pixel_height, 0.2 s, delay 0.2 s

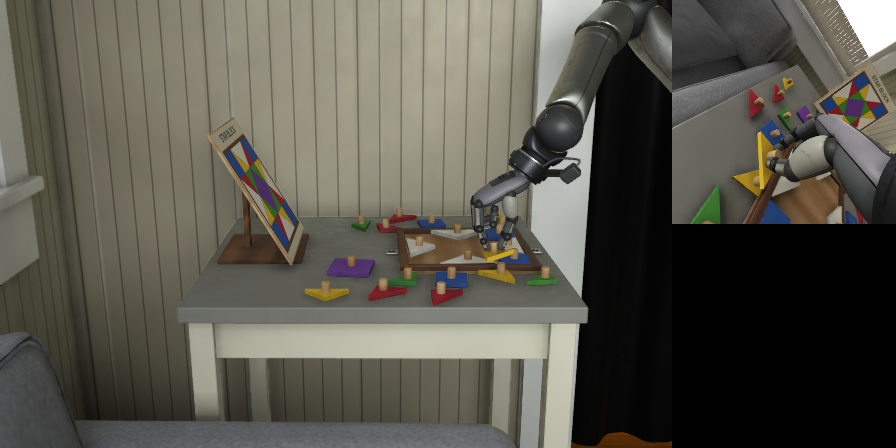R 236 340 1108, 0 100 0, -100 0 2, 3, tips 13 26 104, 14 47 106, 5 37 56, -9 34 50. Base. Camera 406, -1 27 96, 100 2 0

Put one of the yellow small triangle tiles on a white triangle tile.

R493223068500497500497t501508497i501492497m500500497r500501498 B500500500
